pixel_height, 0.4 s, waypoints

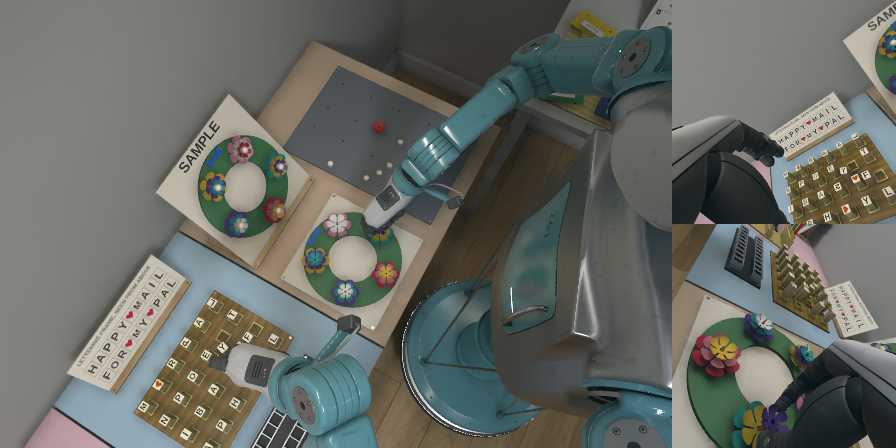R 71 1039 373, 0 100 0, -87 0 -50, 12, tips 15 28 124, 15 66 125, 6 44 71. L -116 789 68, 0 100 0, 97 0 -25, 96, tips 15 12 123, 21 -106 124, 4 -106 125. Base. Camera 1092, -2 94 34, 100 2 0

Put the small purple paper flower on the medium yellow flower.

R380226051500500500497t500502499i500498500m500500500 L265368303 B500500500
